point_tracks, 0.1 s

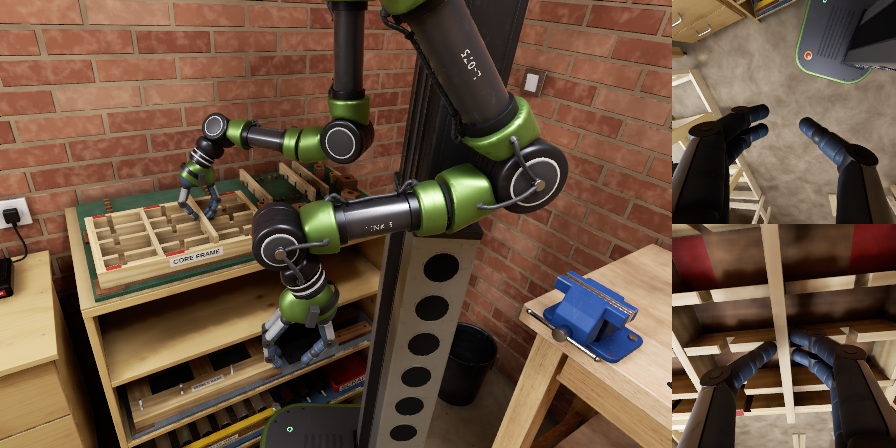R -367 -29 1171, -7 87 49, 85 -21 49, 14, tips 0 -16 145, 12 15 147, -12 15 147. L -72 218 709, -27 85 44, 95 15 28, 32, tips 0 25 145, 12 -24 146, -12 -24 146. Base. Camera 1513, 7 -87 -49
0: (196.3, 171.6, 1.113)
1: (193.8, 213.7, 1.163)
2: (206.4, 211.2, 1.180)
3: (0.000, -0.016, 0.145)
4: (0.012, 0.015, 0.147)
5: (-0.012, 0.015, 0.147)
10: (309.0, 298.5, 0.656)
11: (306.6, 356.1, 0.717)
12: (275.7, 354.0, 0.702)
13: (0.000, 0.025, 0.145)
14: (0.012, -0.024, 0.146)
15: (-0.012, -0.024, 0.146)
base: (0.000, 0.000, 0.000)

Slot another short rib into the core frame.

0: (196.3, 171.6, 1.113)
1: (196.5, 213.2, 1.167)
2: (203.9, 211.8, 1.176)
3: (0.000, -0.011, 0.145)
4: (0.012, 0.009, 0.147)
5: (-0.012, 0.010, 0.147)
10: (309.0, 298.7, 0.656)
11: (306.7, 356.2, 0.716)
12: (275.7, 354.1, 0.702)
